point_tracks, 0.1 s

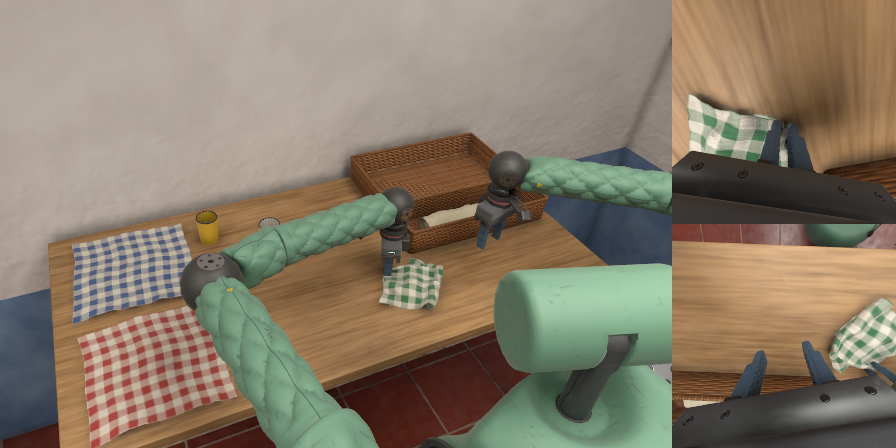R 388 37 1401, -3 77 63, -78 38 -50, 50. L 137 118 1462, -4 78 62, 7 -62 78, 11. Base. Camera 1019, 4 -78 -63
0: (498.4, 199.8, 1.326)
1: (496.7, 232.4, 1.419)
2: (479.0, 243.2, 1.384)
10: (391.2, 232.7, 1.387)
11: (386.7, 263.7, 1.474)
12: (386.7, 271.7, 1.450)
base: (0.000, 0.000, 0.000)

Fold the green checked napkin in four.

0: (498.4, 199.8, 1.326)
1: (496.7, 232.4, 1.419)
2: (479.0, 243.1, 1.384)
10: (391.0, 233.4, 1.387)
11: (386.5, 264.9, 1.472)
12: (386.5, 271.6, 1.452)
